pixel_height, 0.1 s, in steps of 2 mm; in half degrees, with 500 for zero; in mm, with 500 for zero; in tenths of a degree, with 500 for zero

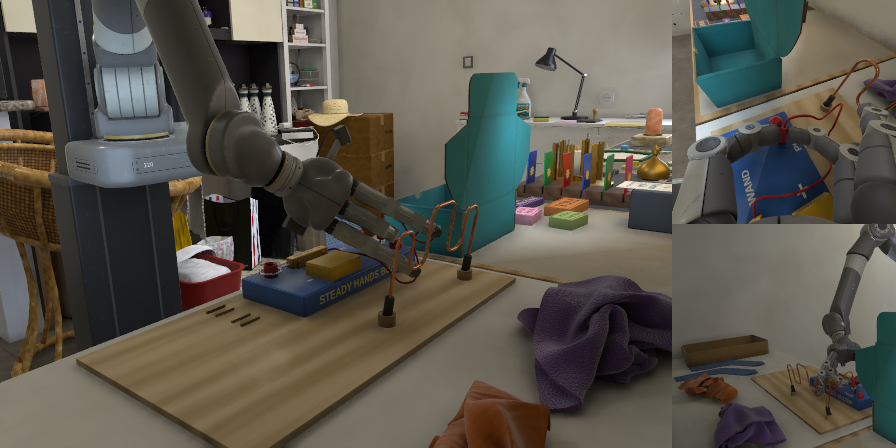R 67 226 842, 77 54 34, 40 2 -92, 4, tips 0 -15 157, 30 103 173, 0 12 159, -30 107 171. Base. Camera 1098, -1 25 97, 100 3 0

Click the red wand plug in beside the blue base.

R383235432500500500496t500520487i500496502m500469478r500499501 B500500500
